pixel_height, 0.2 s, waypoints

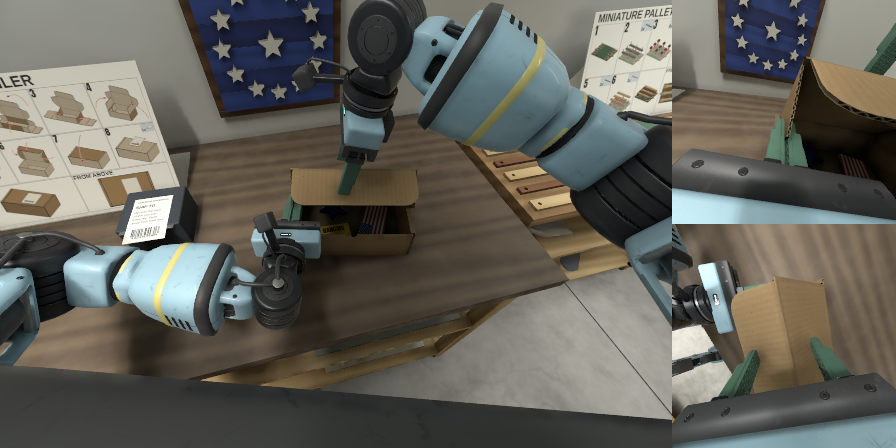R 14 315 354, -20 98 3, -1 -4 100, 70. L -80 404 365, 2 9 100, 100 2 -2, 2. Base. Head 4 53. Camera 511, 0 79 61, 100 0 0

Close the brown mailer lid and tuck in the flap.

R343162213495500500500 L294201105498500500498 B500500500 E501500
